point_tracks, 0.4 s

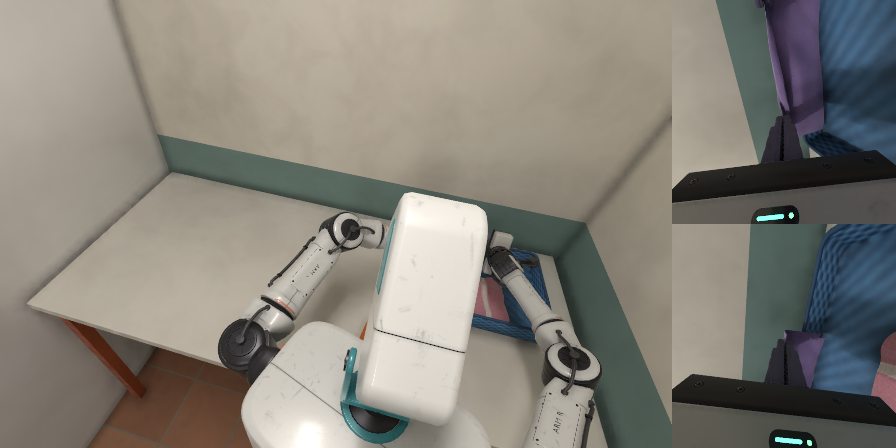R 505 43 1121, 20 -30 93, -16 93 33, 3. L 325 2 1146, 20 -30 93, -17 93 33, 2. Base. Camera 887, 7 -72 -69
0: (493.7, 249.1, 1.009)
1: (486.3, 232.7, 1.118)
2: (484.2, 238.9, 1.125)
10: (432.1, 235.2, 1.034)
11: (428.7, 226.6, 1.150)
12: (430.4, 220.6, 1.142)
base: (0.000, 0.000, 0.000)

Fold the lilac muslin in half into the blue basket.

0: (494.3, 254.5, 0.996)
1: (485.5, 240.5, 1.108)
2: (483.7, 246.2, 1.113)
10: (431.3, 240.1, 1.021)
11: (427.1, 234.0, 1.139)
12: (428.9, 227.5, 1.133)
